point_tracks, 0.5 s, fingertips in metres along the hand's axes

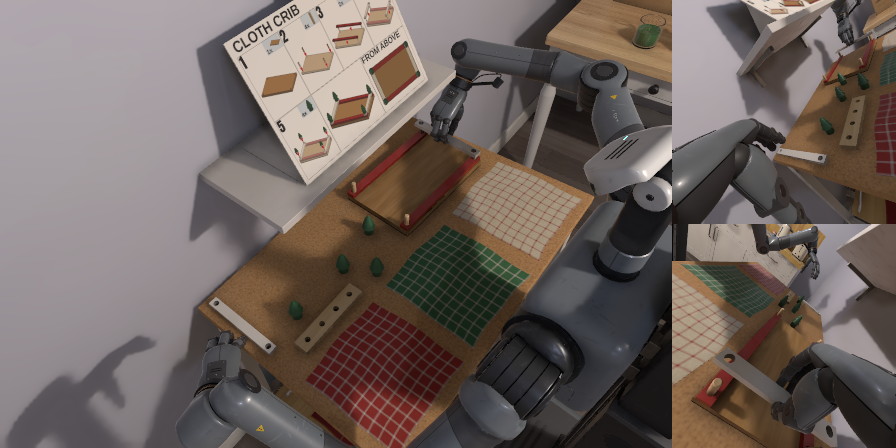R 316 -253 1425, 8 62 78, -71 59 -39, 19, tips 17 30 123, 25 65 124, 6 66 124, -14 42 57. L -187 284 971, 5 41 91, 18 89 -41, 96, tips 17 13 122, 29 -106 123, 6 -107 125, -18 -107 121. Base. Camera 1058, -9 -63 -77
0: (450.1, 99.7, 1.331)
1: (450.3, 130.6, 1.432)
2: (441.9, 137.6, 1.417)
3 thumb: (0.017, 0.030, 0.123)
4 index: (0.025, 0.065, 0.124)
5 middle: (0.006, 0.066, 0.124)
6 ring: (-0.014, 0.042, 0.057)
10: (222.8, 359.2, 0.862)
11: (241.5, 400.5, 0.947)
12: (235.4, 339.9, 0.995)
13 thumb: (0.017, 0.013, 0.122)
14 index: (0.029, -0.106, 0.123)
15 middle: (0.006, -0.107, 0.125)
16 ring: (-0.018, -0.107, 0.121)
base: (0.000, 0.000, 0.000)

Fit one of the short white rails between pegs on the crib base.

0: (448.0, 100.0, 1.341)
1: (447.0, 131.9, 1.439)
2: (441.8, 136.3, 1.429)
3 thumb: (0.019, 0.048, 0.117)
4 index: (0.024, 0.055, 0.121)
5 middle: (0.006, 0.058, 0.121)
6 ring: (-0.013, 0.042, 0.057)
10: (222.8, 359.5, 0.862)
11: (241.5, 400.7, 0.947)
12: (235.4, 340.1, 0.995)
